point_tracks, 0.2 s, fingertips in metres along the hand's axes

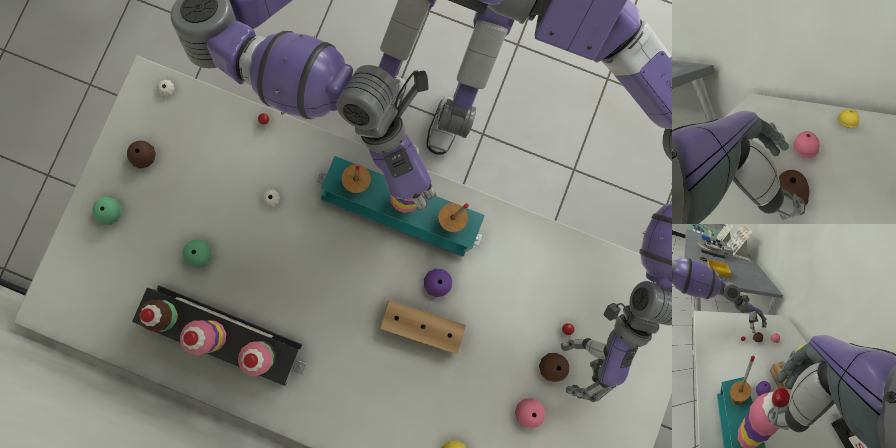R 131 -76 1210, 17 7 98, 39 91 -13, 34, tips 15 22 124, 24 71 126, 7 71 125, -10 42 60. L 455 278 1417, -56 19 81, -14 -98 13, 65, tips 15 -7 125, 24 -87 125, 6 -88 125, -10 -40 66. Base. Camera 2256, 0 -13 -99
0: (409.4, 166.3, 1.092)
1: (407.7, 162.4, 1.214)
2: (421.0, 191.9, 1.206)
3 thumb: (0.015, 0.022, 0.124)
4 index: (0.024, 0.071, 0.126)
5 middle: (0.007, 0.071, 0.125)
6 ring: (-0.010, 0.042, 0.060)
10: (625.0, 365.0, 1.320)
11: (566.4, 344.7, 1.423)
12: (574.4, 389.2, 1.412)
13 thumb: (0.015, -0.007, 0.125)
14 index: (0.024, -0.087, 0.125)
15 middle: (0.006, -0.088, 0.125)
16 ring: (-0.010, -0.040, 0.066)
base: (0.000, 0.000, 0.000)

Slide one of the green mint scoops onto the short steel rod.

0: (408.8, 166.1, 1.090)
1: (407.2, 162.1, 1.212)
2: (420.6, 191.8, 1.204)
6 ring: (-0.010, 0.041, 0.065)
10: (625.0, 365.0, 1.320)
11: (566.3, 344.7, 1.423)
12: (574.5, 389.3, 1.412)
